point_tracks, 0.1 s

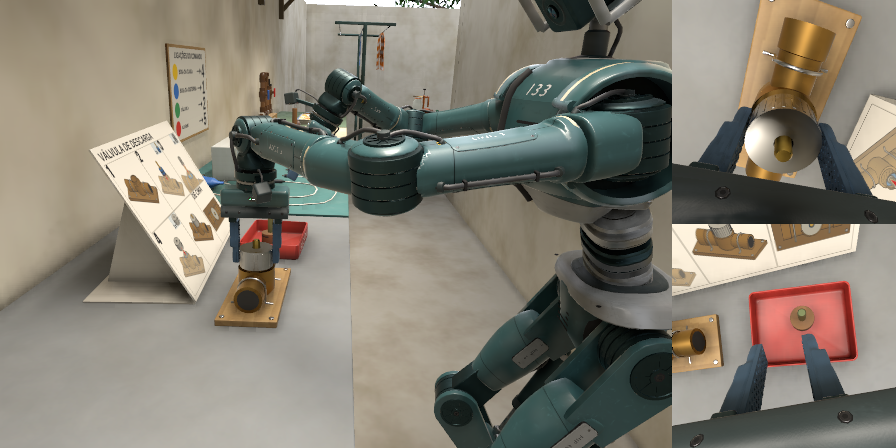R -92 -112 1075, -52 82 24, -5 -30 95, 33. L -140 54 866, -4 96 29, -100 -3 -5, 57. Base. Camera 1203, 3 -95 -31
0: (320.8, 123.2, 1.046)
1: (292.2, 173.8, 1.050)
2: (293.1, 168.8, 1.100)
10: (254.8, 187.0, 0.831)
11: (233.0, 253.4, 0.864)
12: (277.4, 254.4, 0.868)
base: (0.000, 0.000, 0.000)

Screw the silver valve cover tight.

0: (320.6, 123.3, 1.047)
1: (292.1, 173.9, 1.050)
2: (292.9, 169.0, 1.101)
10: (254.6, 185.7, 0.835)
11: (239.3, 248.9, 0.884)
12: (271.8, 255.8, 0.858)
